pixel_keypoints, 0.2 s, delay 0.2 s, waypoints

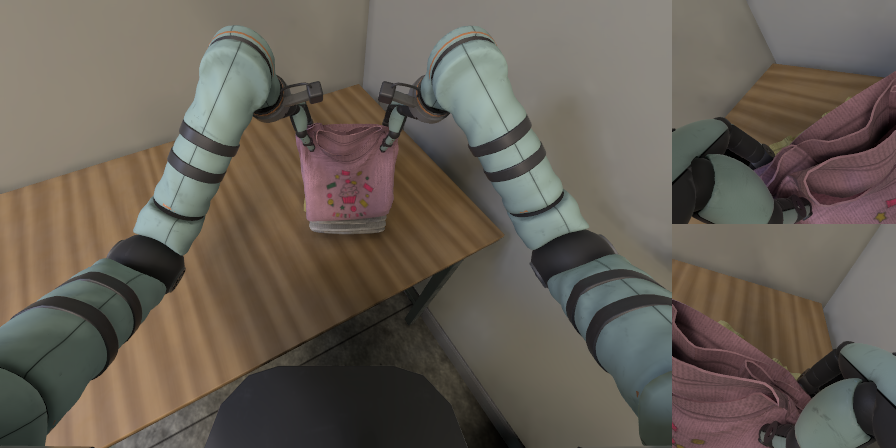R 85 -143 541, -31 63 71, 1 -75 66, 3, tips 12 33 103, 14 49 104, 4 48 104. L -46 -144 542, 31 63 71, -1 75 -66, 2, tips 14 -33 104, 17 -48 105, 3 -46 104. Base. Head 0 52. Camera 604, 0 -55 -83

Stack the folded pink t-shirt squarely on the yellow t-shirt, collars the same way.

R574280560544376555542368547t504524488i503484494m501493497 L446279562474376553474369546t502474487i500519492m501507496 B500500500 E499500
